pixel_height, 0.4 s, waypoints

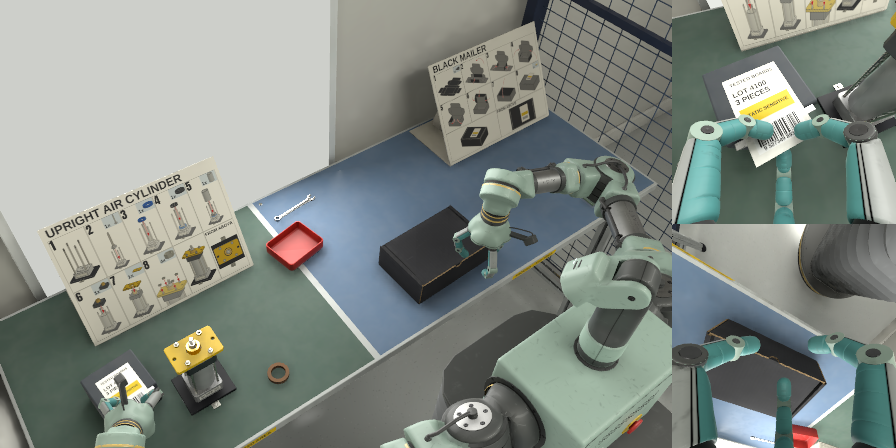R 356 1182 948, 0 100 0, -81 0 -58, 60, tips 0 -38 140, 33 19 139, -33 19 140. L -388 1246 609, -17 69 70, 76 -36 54, 27, tips 0 21 133, 19 -10 133, -18 -11 133. Base. Camera 1318, 1 75 67, 100 -2 0

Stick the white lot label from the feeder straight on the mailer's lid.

R480259136500500500501t500500500i500500500m500500500 L136405071500500500476t500495500i495503500m507504500 B500500500
